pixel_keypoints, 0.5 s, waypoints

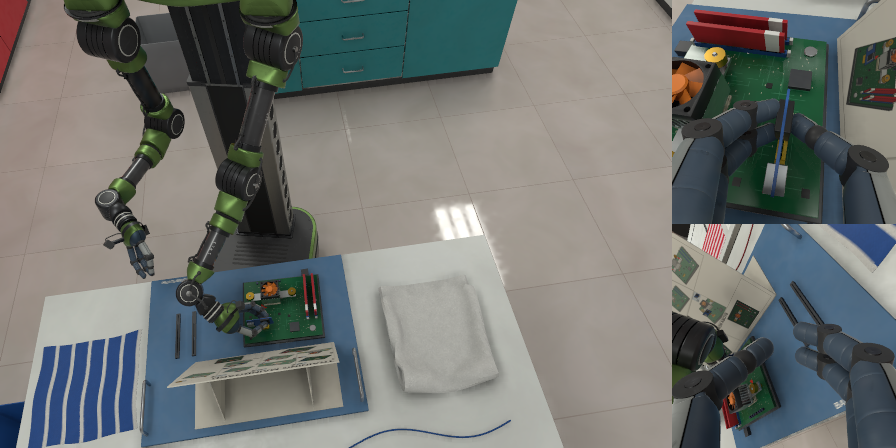R -555 140 1495, 35 93 10, -66 17 74, 16, tips 0 -17 145, 12 16 147, -12 16 147. L -219 287 1509, 78 17 61, 21 84 -50, 5, tips 0 12 144, 12 -11 146, -12 -11 147. Base. Camera 2247, -3 -56 -83

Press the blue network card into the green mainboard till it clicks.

R297513500315568502312570498t500500500i500500500m500500499 L390638503427647504426639502t500476487i500524486m500526486 B500500500
